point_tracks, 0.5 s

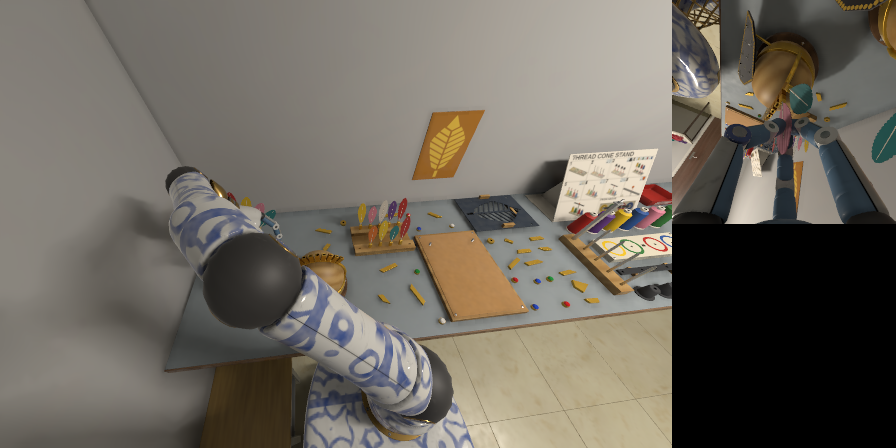R -170 54 622, 49 52 70, -12 -76 64, 0, tips 0 -6 145, 4 5 146, -5 5 145. Base. Camera 1610, 0 -67 -74
0: (239.5, 219.4, 0.538)
1: (273.4, 245.2, 0.615)
2: (273.8, 239.4, 0.628)
3: (0.000, -0.006, 0.145)
4: (0.004, 0.005, 0.146)
5: (-0.005, 0.005, 0.145)
base: (0.000, 0.000, 0.000)

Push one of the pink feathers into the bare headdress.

0: (240.2, 218.9, 0.539)
1: (274.0, 245.4, 0.615)
2: (274.5, 238.9, 0.630)
3: (0.000, -0.008, 0.145)
4: (0.007, 0.007, 0.146)
5: (-0.008, 0.007, 0.146)
base: (0.000, 0.000, -0.001)
